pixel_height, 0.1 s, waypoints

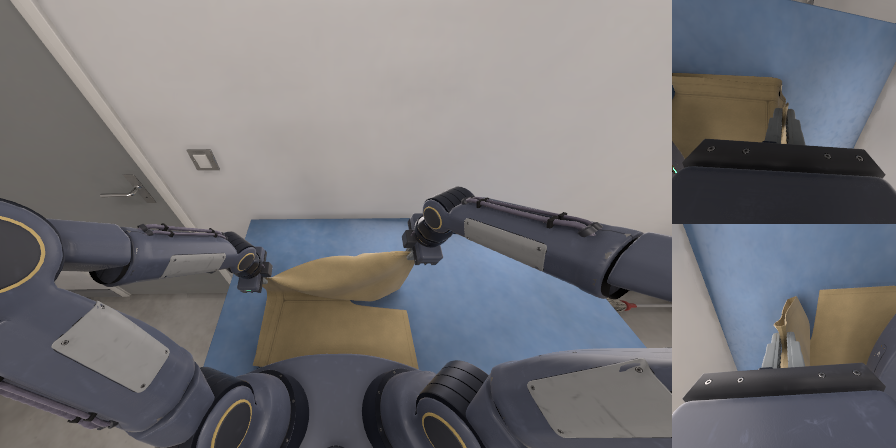R 200 498 337, 0 97 24, 1 24 -97, 9. L -216 607 320, 0 97 24, -1 -24 97, 6. Base. Camera 959, 0 75 66, 100 0 0

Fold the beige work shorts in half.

R410252461500500500498 L263278352500500500500 B500500500
